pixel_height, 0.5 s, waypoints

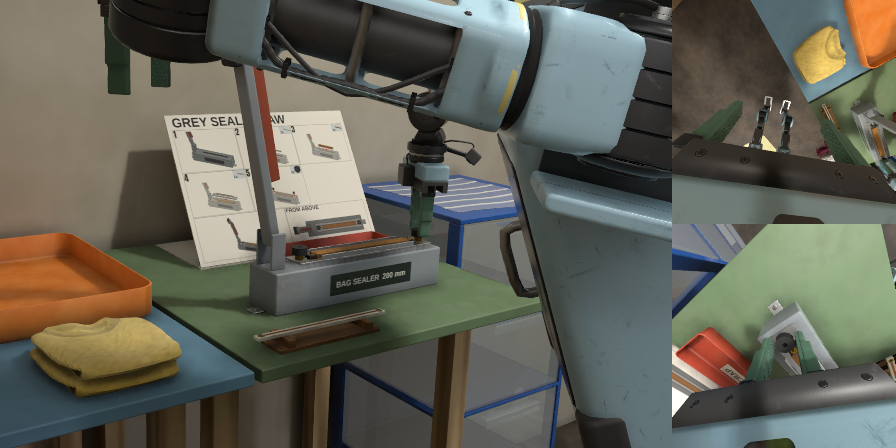R 166 342 1453, -2 100 0, 26 0 -97, 31. L -202 61 883, 0 100 0, 13 0 99, 110. Base. Camera 441, 1 23 97, 100 -4 0

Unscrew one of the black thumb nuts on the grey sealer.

R419226099501464499485 L140078380 B500500500
